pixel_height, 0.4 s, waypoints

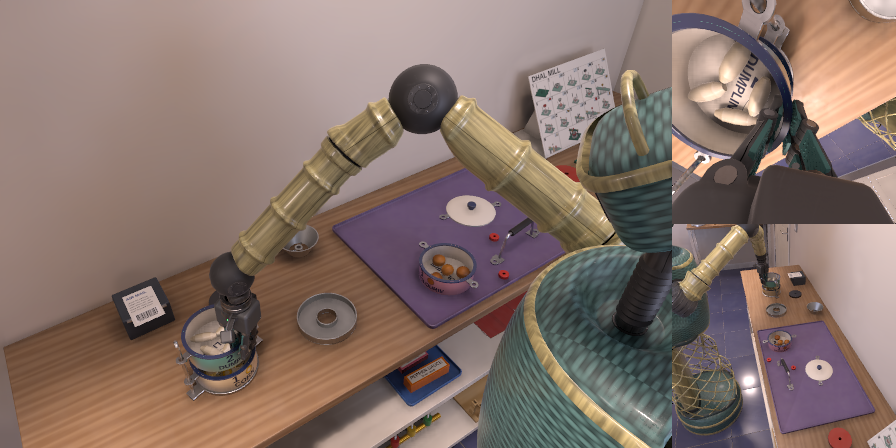R -231 960 726, -5 100 3, 90 6 -43, 11. Base. Camera 1087, -2 65 76, 100 3 0

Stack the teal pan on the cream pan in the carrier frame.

R244351101500500500512 B500500500
